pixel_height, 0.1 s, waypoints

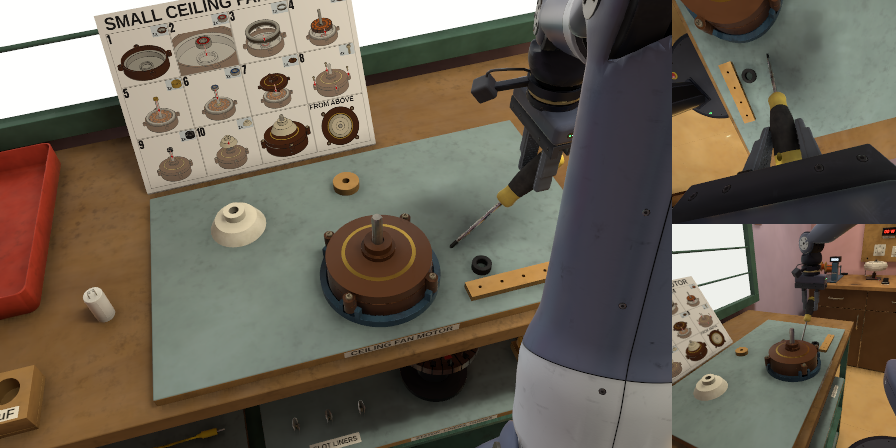R 227 536 571, -1 100 0, -24 0 97, 33. Base. Camera 674, -6 73 68, 100 8 0

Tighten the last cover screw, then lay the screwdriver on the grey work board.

R549188101500500499497 B501501500
